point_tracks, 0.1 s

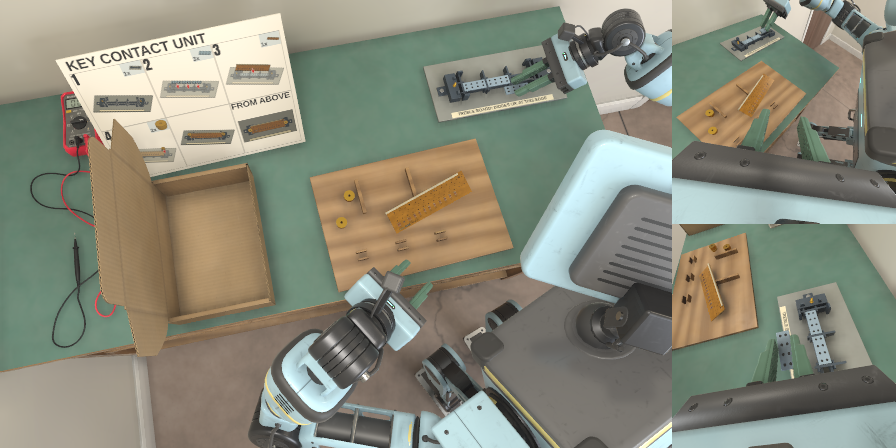R 403 -304 1057, -72 31 62, -20 -95 24, 19. L 127 89 785, 56 -38 73, 69 70 -17, 40. Base. Camera 1049, 1 -24 -97
0: (574.7, 55.7, 0.982)
1: (521.2, 92.3, 1.052)
2: (516.0, 76.7, 1.061)
10: (375.8, 315.9, 0.697)
11: (425.9, 290.7, 0.780)
12: (399.6, 264.3, 0.790)
base: (0.000, 0.000, 0.000)

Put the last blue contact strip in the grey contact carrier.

0: (581.5, 41.1, 1.002)
1: (528.7, 77.9, 1.075)
2: (523.8, 63.1, 1.083)
10: (375.8, 315.8, 0.697)
11: (425.9, 290.7, 0.780)
12: (399.6, 264.2, 0.790)
